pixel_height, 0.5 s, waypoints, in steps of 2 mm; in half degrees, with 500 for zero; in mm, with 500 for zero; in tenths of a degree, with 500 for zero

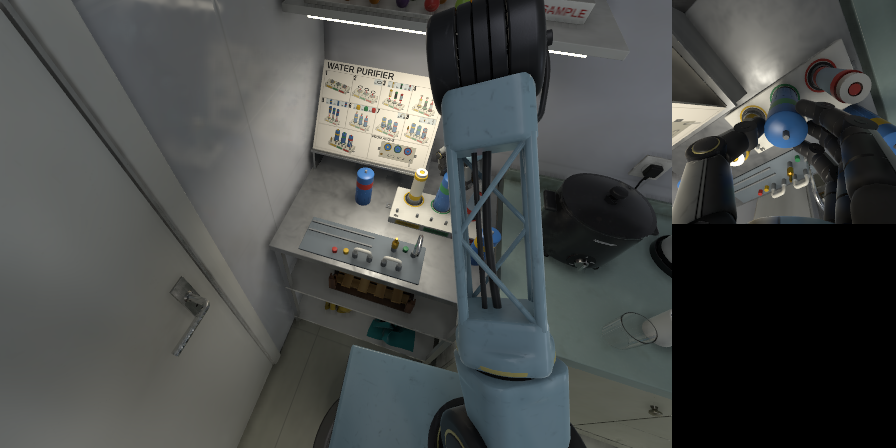R 371 698 693, 0 100 -1, 57 0 -82, 51, tips 0 -35 175, 30 23 176, 0 39 178, -30 24 176. Base. Camera 1674, 0 81 59, 100 0 0

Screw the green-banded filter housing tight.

R453176488500547499485t500525492i500494498m500482496r500493498 B500500500
